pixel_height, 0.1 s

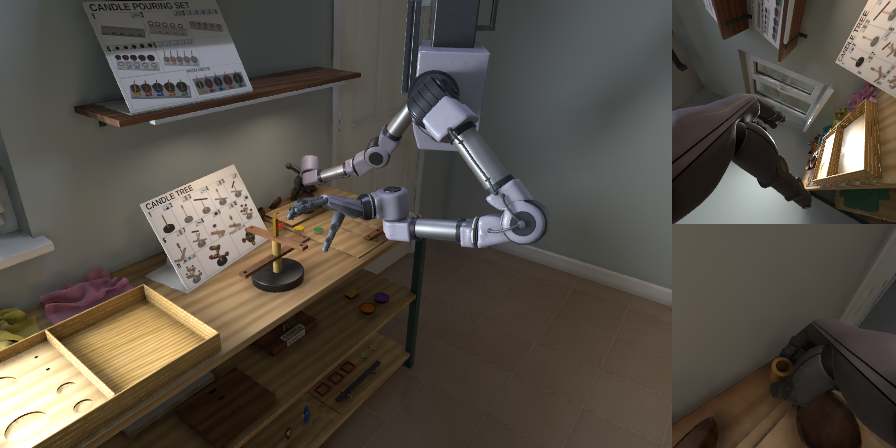R -173 820 1965, -41 91 7, 16 0 99, 22, tips 15 26 125, 22 64 126, 5 63 126, -11 40 66, -27 38 59. L -61 542 1060, -67 61 -43, 74 62 -26, 96, tips 15 12 123, 26 -105 124, 5 -106 125, -16 -106 122, -40 -102 103. Base. Camera 851, 1 44 90, 100 -1 0

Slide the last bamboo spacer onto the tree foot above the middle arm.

R293193031500500500485t501509498i500497499m500500499r500500497l500500498 L308230309t500500500i500500500m500500500 B500500500
